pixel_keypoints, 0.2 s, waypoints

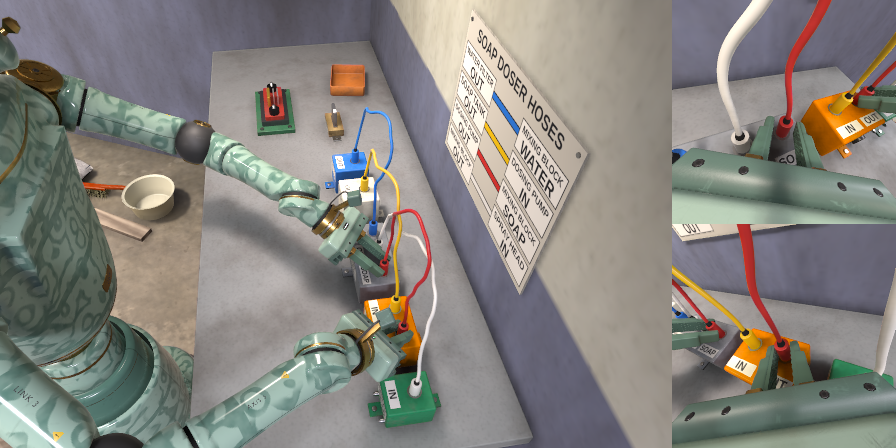R 113 190 844, 64 -5 77, 65 55 -52, 18. L 90 81 961, 77 62 15, -42 67 -62, 28. Base. Camera 1690, 0 -68 -73

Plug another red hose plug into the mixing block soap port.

R522683500552644505574674496 L498503500539573498548545502 B500500500
